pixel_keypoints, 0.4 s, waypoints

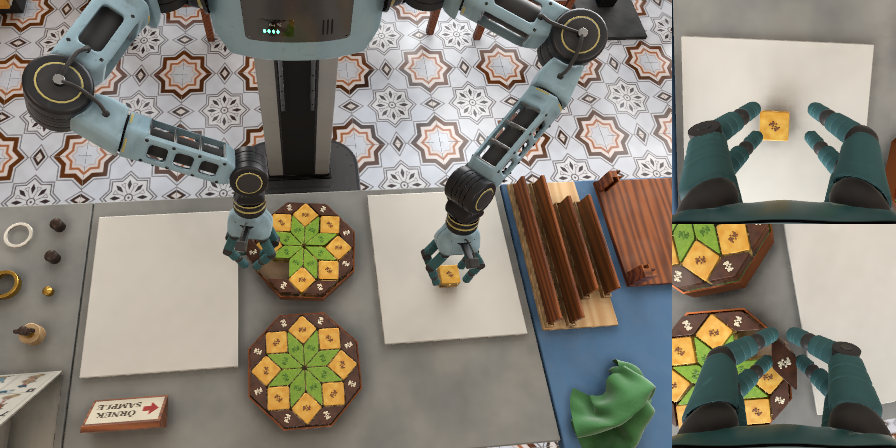R -172 69 1014, -9 73 68, -99 -11 -1, 7, tips 19 -13 128, 19 10 127, -19 21 131, -19 -20 131. L 236 100 1037, -1 73 68, -99 8 -10, 48, tips 19 32 131, 19 -32 131, -19 -33 131, -19 33 132. Base. Camera 1808, 6 -41 -91

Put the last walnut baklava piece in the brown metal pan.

R420485500430551500417550500t500501500i500499499m500488496r500513496 L630512498601576499635573498t500500500i500500500m500500500r500501499 B500500500
